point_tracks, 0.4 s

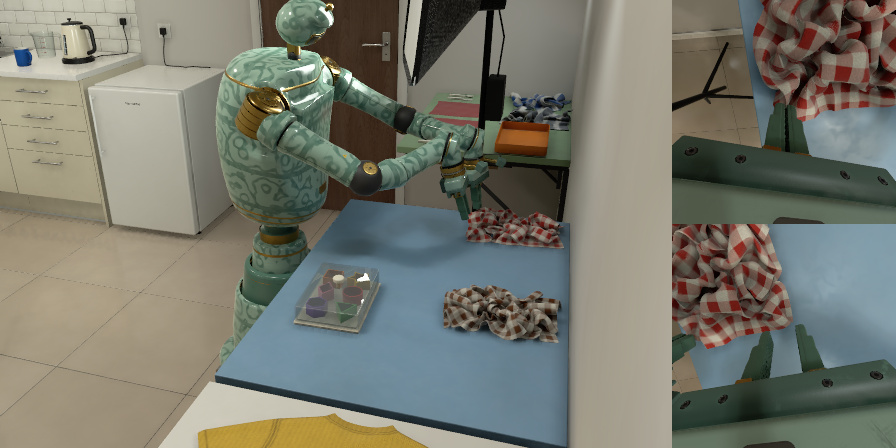R 370 -31 1863, 31 89 32, -30 41 -86, 29. L 436 -60 2008, 17 93 34, -58 37 -72, 2. Base. Camera 1638, -2 -90 -43
0: (453.7, 173.6, 1.825)
1: (465.4, 208.7, 1.884)
2: (463.2, 215.5, 1.842)
10: (472.5, 166.4, 1.967)
11: (474.7, 204.8, 2.000)
12: (477.7, 202.3, 2.016)
base: (0.000, 0.000, 0.000)

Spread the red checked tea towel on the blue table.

0: (453.6, 173.6, 1.825)
1: (465.4, 208.7, 1.885)
2: (463.1, 215.5, 1.843)
10: (465.6, 159.9, 1.987)
11: (472.9, 197.6, 2.012)
12: (475.3, 195.4, 2.027)
